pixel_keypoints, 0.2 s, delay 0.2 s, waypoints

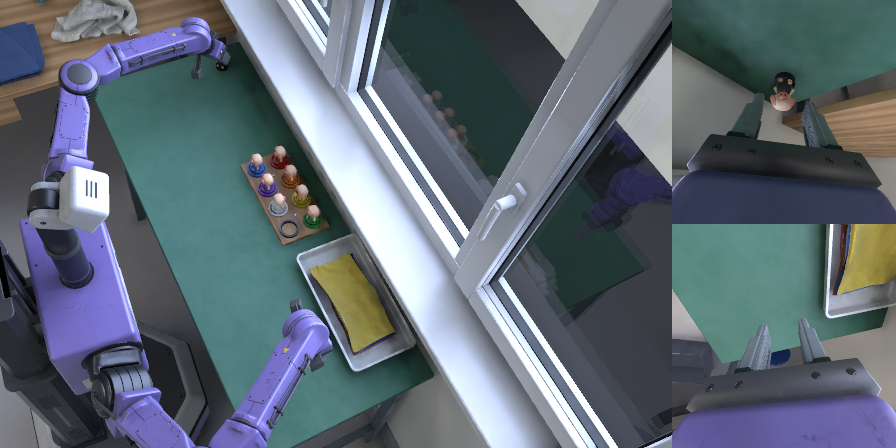R -58 308 1599, 1 43 90, 88 -43 19, 40. L -353 -498 2085, 11 2 99, -92 -39 11, 55. Base. Camera 2410, 11 -49 -86

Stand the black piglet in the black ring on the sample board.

R471679500462710500485692500 L368230501369240501392253501 B500500500
